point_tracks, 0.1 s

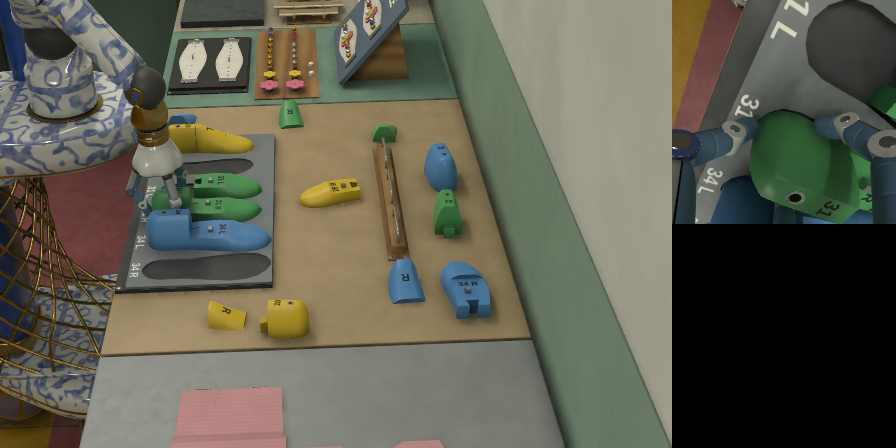R -320 -29 1924, 6 83 55, 100 -6 -1, 52, tips 0 -32 146, 31 19 146, -30 18 146. Base. Camera 1078, -2 -83 -56
0: (155.3, 152.3, 1.858)
1: (146.1, 208.8, 1.924)
2: (184.3, 206.4, 1.924)
3: (0.000, -0.032, 0.146)
4: (0.031, 0.019, 0.146)
5: (-0.030, 0.018, 0.146)
base: (0.000, 0.000, 0.000)

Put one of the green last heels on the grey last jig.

0: (155.3, 152.3, 1.858)
1: (145.0, 208.9, 1.924)
2: (185.4, 206.4, 1.924)
3: (0.000, -0.035, 0.146)
4: (0.033, 0.020, 0.146)
5: (-0.032, 0.019, 0.147)
